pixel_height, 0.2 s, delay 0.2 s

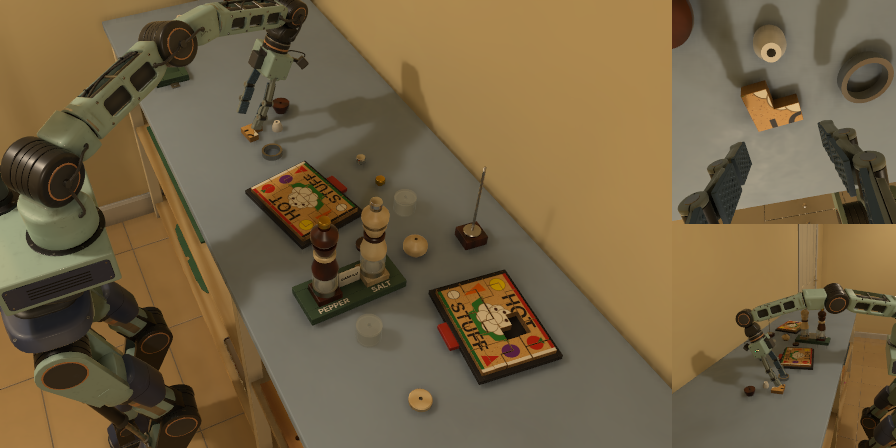R -215 1066 1429, -38 89 -24, 54 0 -84, 68. Base. Camera 1135, 0 72 70, 100 0 0

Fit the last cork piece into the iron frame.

R250123037500498500500 B500500500
